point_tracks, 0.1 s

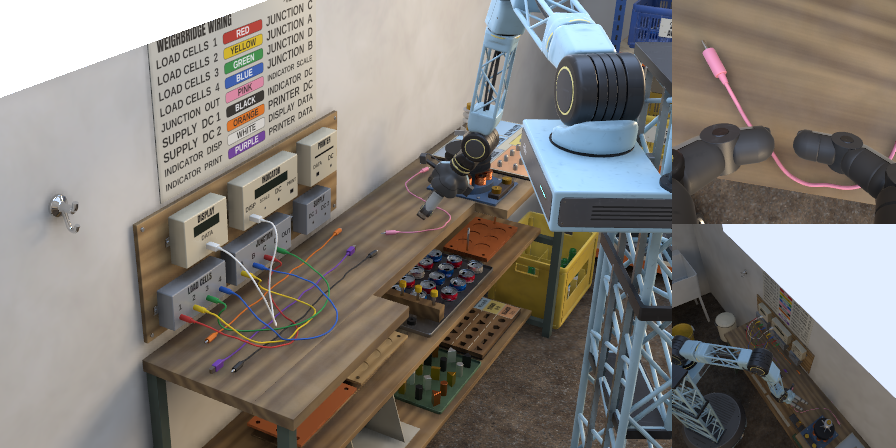R 245 -39 2698, -46 62 64, 38 -51 77, 13, tips 0 -19 158, 30 124 157, 0 17 160, -30 121 160. Base. Camera 2041, 1 -89 -45
0: (446.8, 180.7, 2.621)
1: (421.8, 211.8, 2.685)
2: (425.5, 205.8, 2.711)
3: (0.000, -0.019, 0.158)
4: (0.030, 0.124, 0.157)
5: (0.000, 0.017, 0.160)
6: (-0.030, 0.121, 0.160)
base: (0.000, 0.000, 0.000)

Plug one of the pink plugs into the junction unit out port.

0: (443.9, 179.9, 2.617)
1: (418.0, 212.9, 2.670)
2: (419.6, 206.8, 2.696)
4: (0.030, 0.125, 0.156)
6: (-0.030, 0.126, 0.156)
